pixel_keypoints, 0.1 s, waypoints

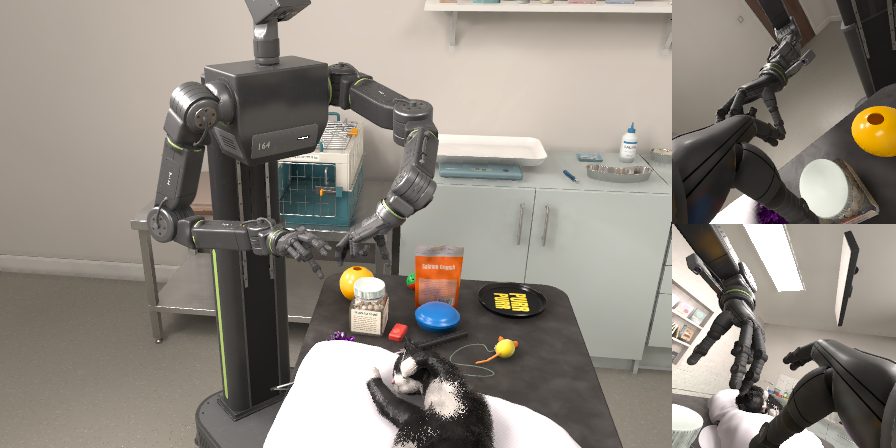R -28 81 1356, 66 65 -37, 12 -58 -81, 81, tips 13 -11 103, 20 89 104, 5 90 105, -9 34 56, -18 33 50. L 60 79 1372, 0 92 40, 99 4 -10, 81, tips 13 11 103, 20 -89 104, 5 -89 105, -8 -33 56, -18 -33 50. Camera 783, -1 -92 -40

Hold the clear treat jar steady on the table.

R448513503486580515486556508t500500500m499500500r500499500l500501501 L528475500t500500500m500500500r500500500l500500502
